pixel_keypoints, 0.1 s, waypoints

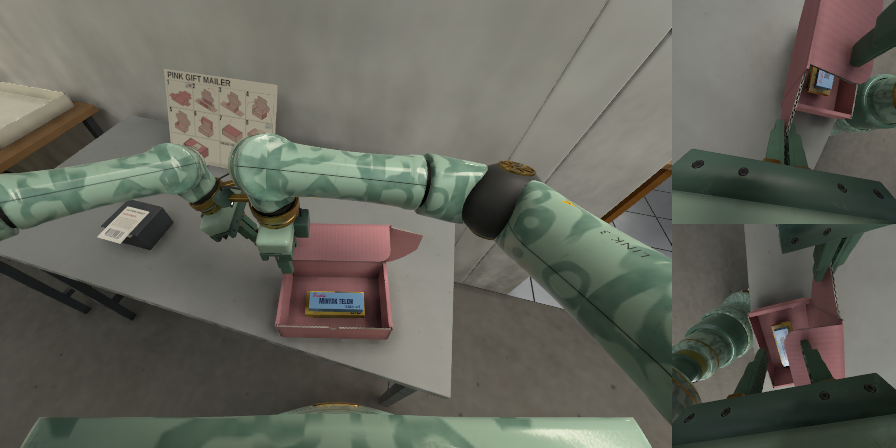R -87 56 500, 1 61 80, 2 -80 61, 46. L -172 27 590, 42 56 71, -3 79 -61, 3. Base. Head 0 52. Camera 1447, 0 -62 -79

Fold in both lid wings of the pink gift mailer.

R445491558453571550457530541 L381465502420520505422512498 B500499500 E498500
